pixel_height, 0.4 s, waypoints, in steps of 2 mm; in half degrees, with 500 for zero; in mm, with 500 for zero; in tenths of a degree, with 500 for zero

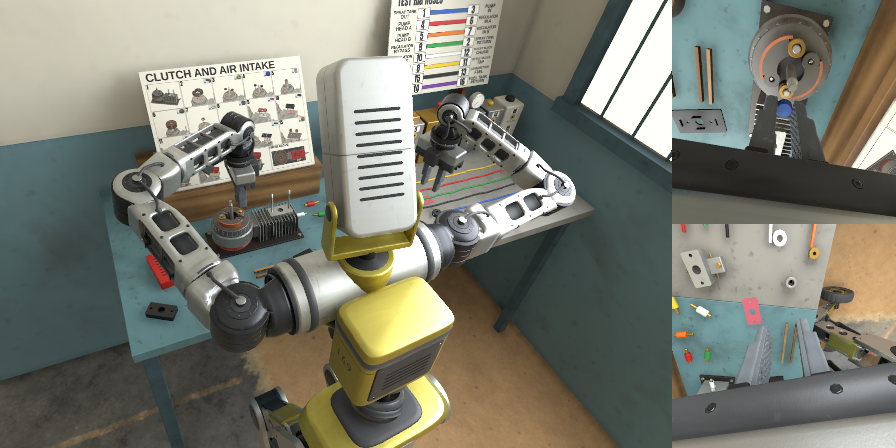R 317 719 942, 0 100 0, 70 0 -71, 26. L -159 791 902, 0 100 0, -41 0 91, 15. Base. Camera 1696, 7 68 73, 99 -10 0

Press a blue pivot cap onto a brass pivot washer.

R430182488 L239204443500497500485 B500500500
